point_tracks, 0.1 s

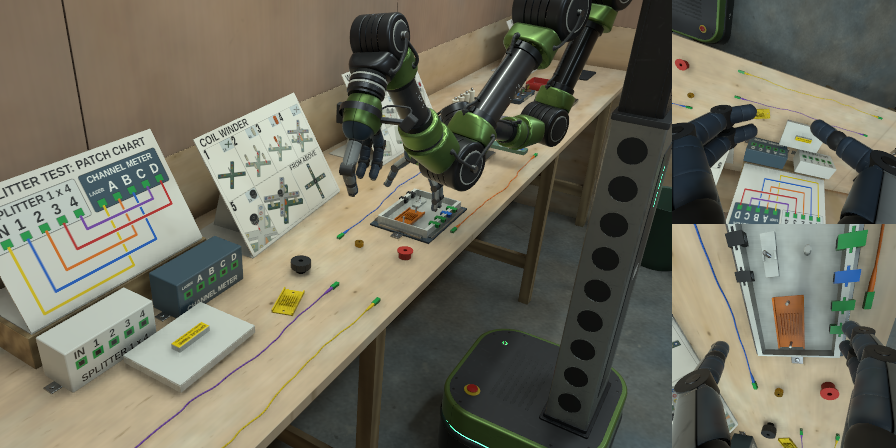R 192 -79 1628, -14 82 56, 82 42 -40, 125, tips 0 -72 146, 12 70 147, -12 70 147. L 39 -66 1062, -2 88 47, -35 43 -83, 54, tips 0 36 134, 12 -35 135, -12 -35 136. Base. Camera 785, 2 -88 -47
0: (421.9, 149.7, 1.561)
1: (387.0, 180.3, 1.657)
2: (436.7, 203.3, 1.599)
3: (0.000, -0.072, 0.146)
4: (0.012, 0.070, 0.147)
5: (-0.012, 0.070, 0.147)
10: (362.0, 112.9, 1.005)
11: (351.4, 192.0, 1.031)
12: (366.1, 174.7, 1.092)
13: (0.000, 0.036, 0.134)
14: (0.012, -0.035, 0.135)
15: (-0.012, -0.035, 0.136)
base: (0.000, 0.000, 0.000)

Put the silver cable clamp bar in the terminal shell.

0: (421.9, 149.7, 1.561)
1: (386.8, 180.3, 1.657)
2: (436.9, 203.4, 1.598)
3: (0.000, -0.075, 0.145)
4: (0.012, 0.073, 0.147)
5: (-0.012, 0.074, 0.146)
10: (362.0, 112.8, 1.005)
11: (351.5, 192.0, 1.031)
12: (366.1, 174.6, 1.092)
